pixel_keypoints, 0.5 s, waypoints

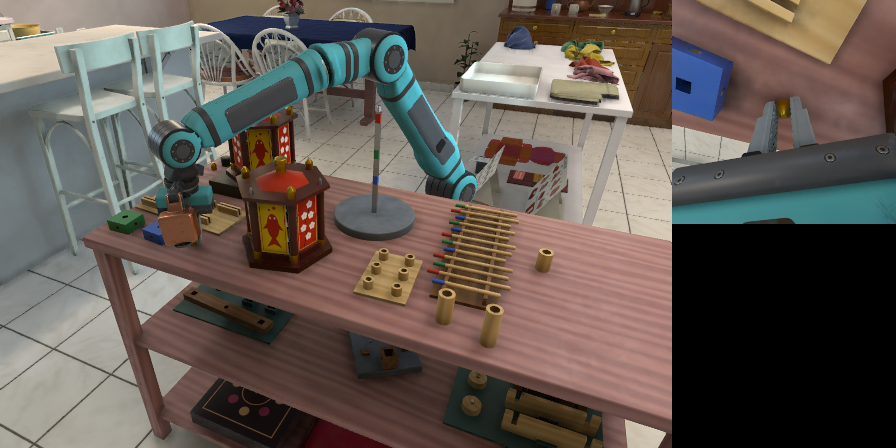R -323 33 1032, 0 86 51, 99 -7 11, 16. Camera 1336, 0 -86 -51

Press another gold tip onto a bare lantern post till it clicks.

R345374432350455437359454436
